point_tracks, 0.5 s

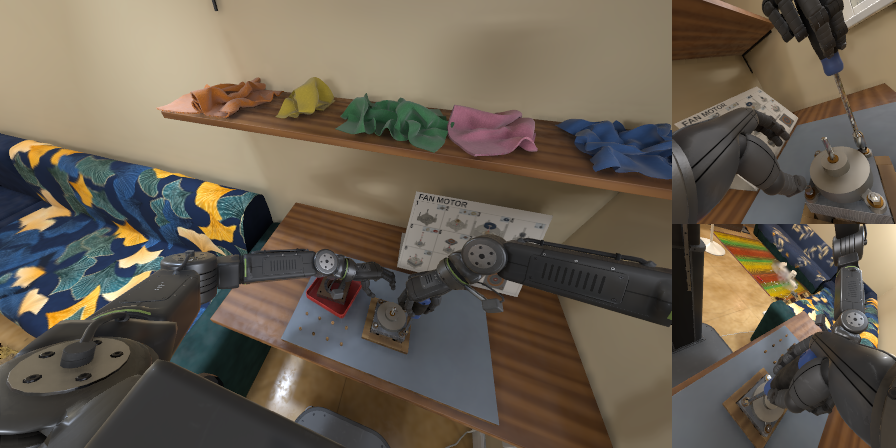R 188 199 515, 8 77 63, -99 1 10, 19, tips 12 22 104, 20 52 105, 5 56 105, -9 36 47, -18 35 43. L 134 192 652, 48 73 48, -86 48 13, 49, tips 13 -8 104, 20 -70 106, 5 -70 105, -8 -34 55, -18 -33 50. Base. Camera 752, 0 -70 -71
0: (425.9, 276.9, 0.439)
1: (425.4, 309.6, 0.513)
2: (407.8, 309.2, 0.517)
3: (0.012, 0.022, 0.104)
4: (0.020, 0.052, 0.105)
5: (0.005, 0.056, 0.105)
6: (-0.009, 0.036, 0.047)
7: (-0.018, 0.035, 0.043)
10: (363.7, 262.3, 0.595)
11: (370.7, 294.3, 0.657)
12: (391.8, 283.8, 0.648)
13: (0.013, -0.008, 0.104)
14: (0.020, -0.070, 0.106)
15: (0.005, -0.070, 0.105)
16: (-0.008, -0.034, 0.055)
17: (-0.018, -0.033, 0.050)
base: (0.000, 0.000, 0.000)

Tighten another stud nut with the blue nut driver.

0: (424.4, 278.6, 0.435)
1: (420.6, 306.3, 0.517)
2: (412.6, 311.5, 0.511)
3: (0.013, 0.031, 0.102)
4: (0.020, 0.049, 0.105)
5: (0.005, 0.049, 0.103)
6: (-0.008, 0.036, 0.047)
10: (363.4, 262.1, 0.596)
11: (370.3, 294.1, 0.658)
12: (391.6, 283.5, 0.648)
13: (0.013, -0.009, 0.105)
